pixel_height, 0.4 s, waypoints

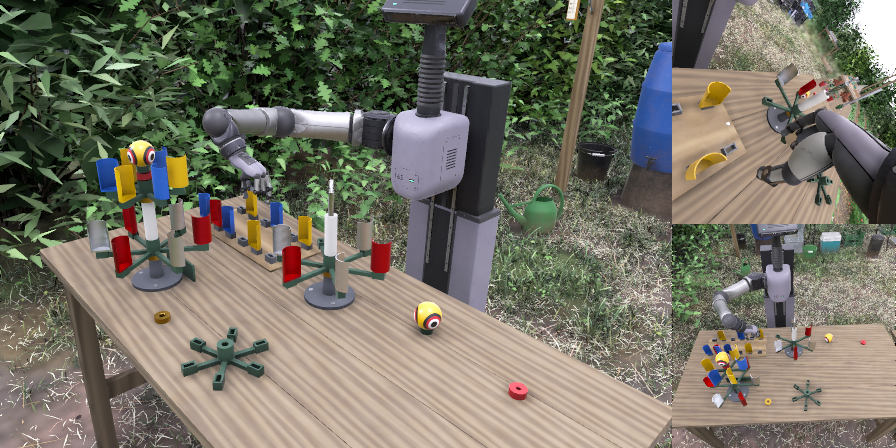R -186 500 1270, 0 100 0, 88 0 -48, 35, tips 13 6 104, 13 72 106, 5 37 62, -8 34 55. Base. Camera 686, 1 41 91, 100 -2 0

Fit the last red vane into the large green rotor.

R224188153500533500501t500500500i500500500m500500500r500500500 B500500500
